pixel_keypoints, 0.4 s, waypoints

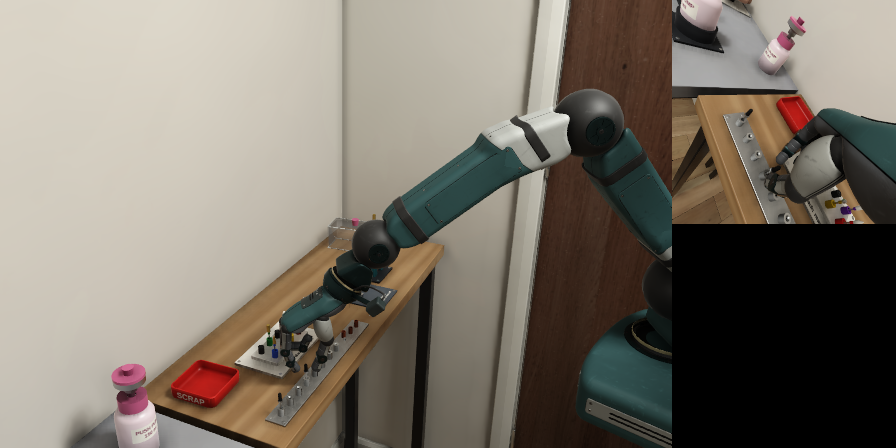R -50 230 1051, 0 92 38, -100 2 -5, 8, tips 15 30 124, 16 63 125, 6 43 74. Camera 661, 0 -92 -39

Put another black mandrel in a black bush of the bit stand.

R468613500476708500463709500t500504500i500494500m500501500
